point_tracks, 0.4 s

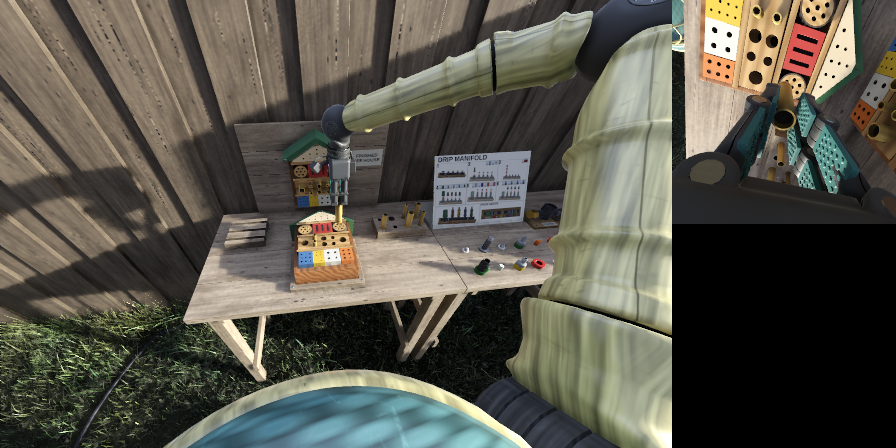R 8 -86 734, 1 74 67, -12 -67 73, 21. Base. Camera 670, 0 -74 -67
0: (337.4, 162.4, 0.653)
1: (338.3, 200.2, 0.719)
2: (336.7, 192.9, 0.749)
base: (0.000, 0.000, 0.000)

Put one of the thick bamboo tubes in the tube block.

0: (305.5, 172.4, 0.618)
1: (309.1, 209.1, 0.691)
2: (308.9, 205.0, 0.706)
